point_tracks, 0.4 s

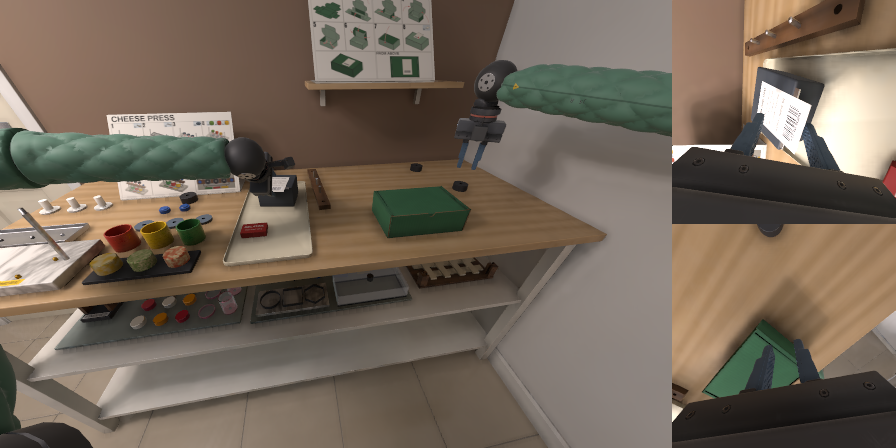R 393 -179 671, 0 82 57, 90 25 -36, 28. L -203 -126 708, 0 9 100, 0 100 -9, 54. Base. Camera 1237, 0 -82 -57
0: (481.0, 119.7, 0.603)
1: (457.4, 162.0, 0.680)
2: (475.2, 164.4, 0.662)
10: (257.7, 170.6, 0.589)
11: (270.4, 194.6, 0.705)
12: (271.0, 171.6, 0.712)
base: (0.000, 0.000, 0.000)

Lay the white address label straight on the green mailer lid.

0: (480.8, 119.8, 0.603)
1: (457.4, 162.0, 0.680)
2: (475.1, 164.4, 0.663)
10: (256.7, 169.8, 0.583)
11: (269.8, 192.3, 0.699)
12: (270.3, 172.8, 0.705)
